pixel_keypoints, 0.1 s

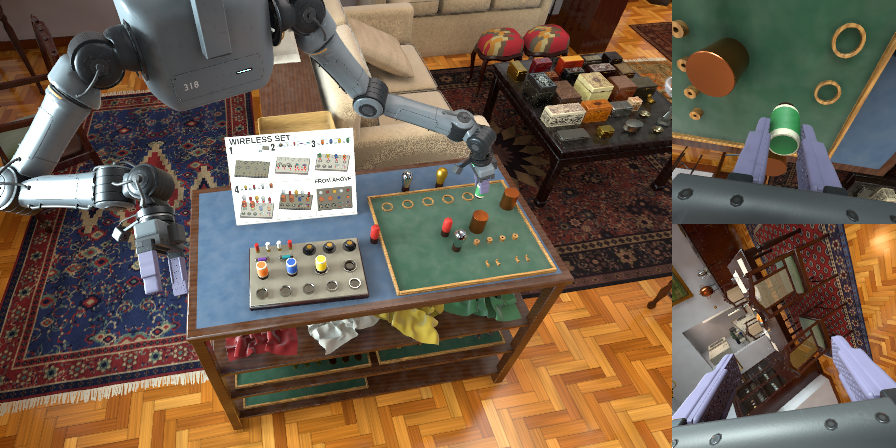R -316 119 873, 23 95 -21, 14 18 97, 94. L 489 -127 1562, 24 61 75, -17 -74 65, 30. Base. Camera 2030, 0 -66 -75

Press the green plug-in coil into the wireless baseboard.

R322503500 L635405482633438481637450486
